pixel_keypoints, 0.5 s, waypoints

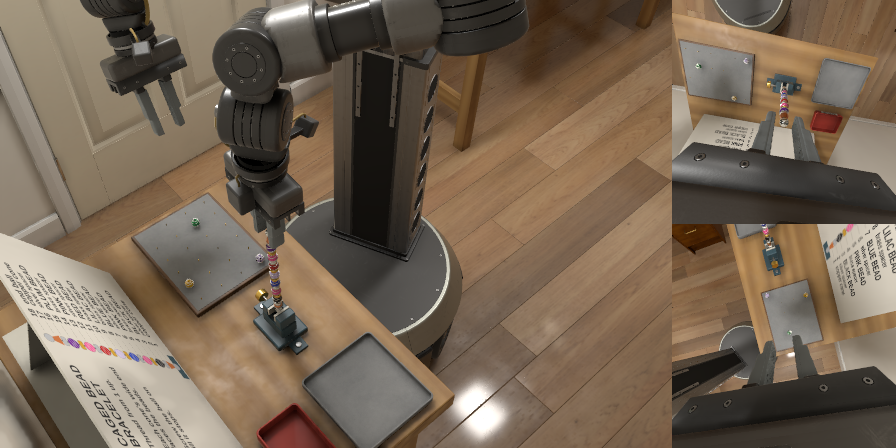R -260 -157 1158, 25 82 51, -79 48 -38, 25. L -91 9 1013, 0 63 78, 61 62 -50, 25. Base. Camera 1045, 0 -63 -78

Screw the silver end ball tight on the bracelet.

R302238500 L426419499438516505427501493 B500500500
